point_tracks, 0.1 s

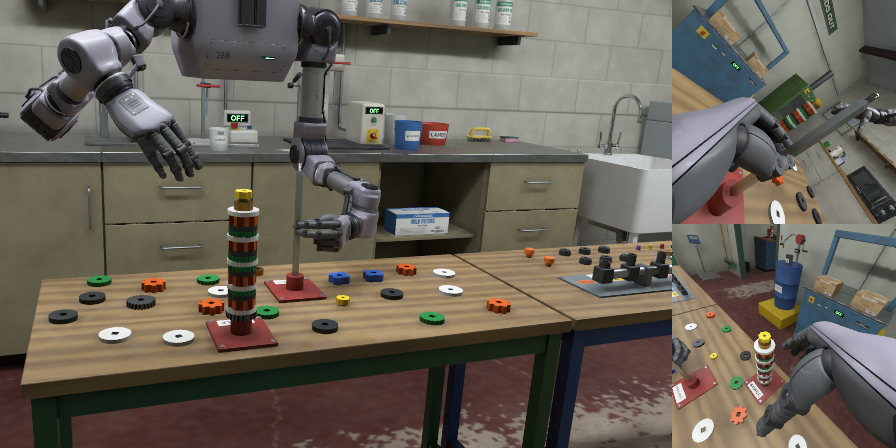R -291 -113 1103, 21 79 58, 76 24 -61, 96, tips 15 -12 123, 26 105 124, 5 106 125, -16 106 122, -40 102 103. L -78 6 1383, -93 1 -37, -36 -22 91, 7, tips 15 -35 124, 21 -57 125, 5 -57 125, -12 -43 55, -28 -39 51. Base. Camera 493, 6 -97 -24
0: (145.1, 98.3, 1.034)
1: (152.2, 153.8, 1.138)
2: (191.1, 165.7, 1.068)
3: (0.015, -0.012, 0.123)
4: (0.026, 0.105, 0.124)
5: (0.005, 0.106, 0.125)
6: (-0.016, 0.106, 0.122)
7: (-0.040, 0.102, 0.103)
10: (349.8, 225.1, 1.426)
11: (298.2, 224.6, 1.395)
12: (301.9, 227.3, 1.371)
13: (0.015, -0.035, 0.124)
14: (0.021, -0.057, 0.125)
15: (0.005, -0.057, 0.125)
16: (-0.012, -0.043, 0.055)
17: (-0.028, -0.039, 0.051)
base: (0.000, 0.000, 0.000)

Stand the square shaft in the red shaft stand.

0: (145.1, 98.3, 1.034)
1: (152.2, 153.7, 1.138)
2: (191.1, 165.6, 1.068)
10: (349.4, 227.4, 1.426)
11: (298.2, 227.6, 1.393)
12: (300.9, 229.6, 1.375)
13: (0.018, -0.055, 0.116)
14: (0.020, -0.047, 0.120)
15: (0.005, -0.047, 0.120)
17: (-0.027, -0.039, 0.051)
